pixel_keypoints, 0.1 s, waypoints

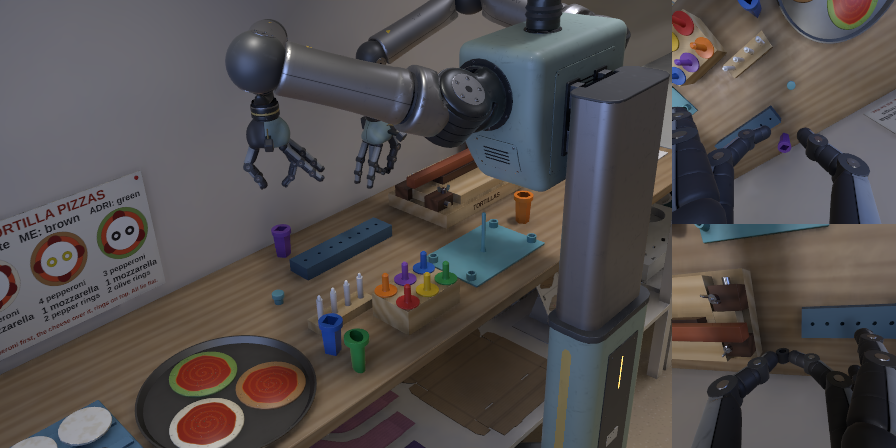R 130 -150 1878, 19 81 55, -71 50 -49, 10, tips 0 -16 145, 23 84 142, 0 12 147, -23 84 142. L -134 -94 1562, 8 88 47, -100 8 0, 30, tips 0 24 145, 23 -101 131, 0 -23 146, -23 -102 129. Base. Camera 949, -8 -88 -47

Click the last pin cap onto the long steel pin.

R548353541557409538552414541t500505499i500499501m500493498r500499500 L464358526461434526481430527t500500500i500498498m500501500r500500500 B500500500
